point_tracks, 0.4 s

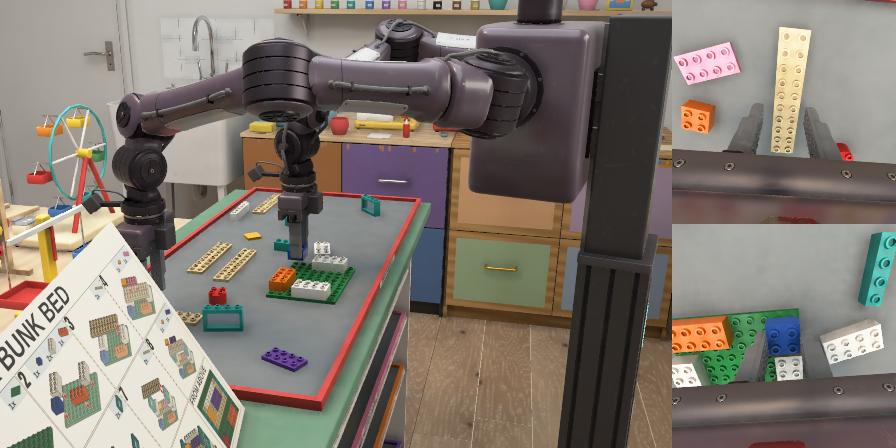R -71 47 1369, 0 95 32, 25 -31 92, 30. L -306 108 1163, 0 95 32, 26 -31 92, 40. Base. Camera 530, 0 -95 -32
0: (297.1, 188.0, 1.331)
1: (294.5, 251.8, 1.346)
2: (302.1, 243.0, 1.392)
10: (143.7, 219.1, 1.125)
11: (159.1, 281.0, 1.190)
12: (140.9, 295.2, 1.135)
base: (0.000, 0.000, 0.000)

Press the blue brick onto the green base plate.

0: (297.0, 191.2, 1.333)
1: (295.0, 253.9, 1.353)
2: (301.2, 246.8, 1.390)
10: (143.7, 219.2, 1.125)
11: (159.0, 281.0, 1.190)
12: (140.8, 295.3, 1.135)
